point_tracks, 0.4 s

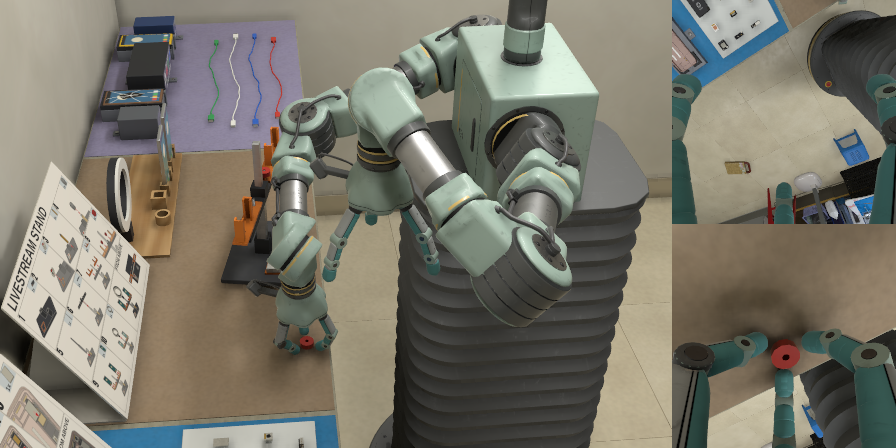R -55 214 1652, 6 70 71, 77 -48 41, 35, tips 0 -25 146, 23 13 146, -22 13 147. L 59 38 1263, 1 81 59, -8 -58 81, 142, tips 0 82 147, 71 -41 147, -71 -41 147. Base. Camera 1959, -1 -81 -59
0: (299.6, 297.3, 1.567)
1: (293.1, 347.5, 1.640)
2: (316.8, 331.4, 1.663)
3: (0.000, -0.025, 0.146)
4: (0.023, 0.013, 0.146)
5: (-0.022, 0.013, 0.147)
10: (378.3, 178.3, 1.192)
11: (370.4, 216.6, 1.328)
12: (384.2, 287.1, 1.197)
13: (0.000, 0.082, 0.147)
14: (0.071, -0.041, 0.147)
15: (-0.071, -0.041, 0.147)
base: (0.000, 0.000, 0.000)

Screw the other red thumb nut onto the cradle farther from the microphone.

0: (300.0, 298.4, 1.569)
1: (296.3, 346.7, 1.645)
2: (314.9, 334.0, 1.663)
3: (0.000, -0.020, 0.146)
4: (0.017, 0.010, 0.146)
5: (-0.016, 0.009, 0.147)
10: (378.2, 178.3, 1.192)
11: (370.4, 216.7, 1.328)
12: (384.1, 287.1, 1.197)
